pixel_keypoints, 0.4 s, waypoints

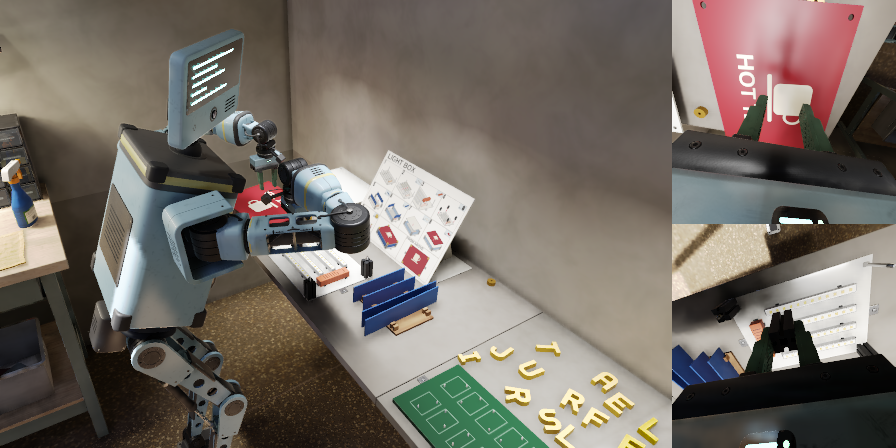R -121 31 1551, 0 86 51, -47 -45 76, 26. L -253 -146 1898, -1 86 52, -85 26 -45, 41. Base. Camera 1842, 1 -86 -51

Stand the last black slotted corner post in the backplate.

R429439572433490577431485563 L430396500424443500439438500 B500500500
